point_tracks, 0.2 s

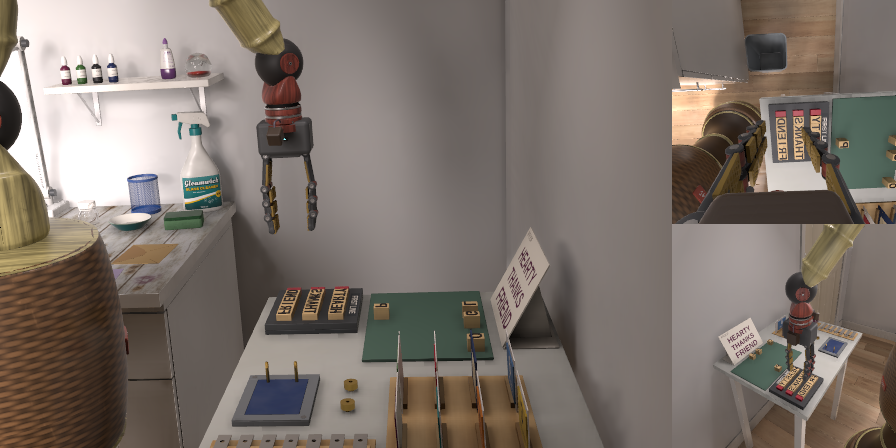R -78 -8 1506, 7 96 27, 99 -4 -11, 54. Base. Camera 550, -6 -96 -27
0: (285.7, 152.4, 1.474)
1: (270.8, 219.1, 1.510)
2: (311.7, 217.5, 1.502)
base: (0.000, 0.000, 0.000)

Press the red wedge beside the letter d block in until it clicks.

0: (297.1, 138.6, 1.449)
1: (271.4, 207.1, 1.487)
2: (333.1, 204.8, 1.475)
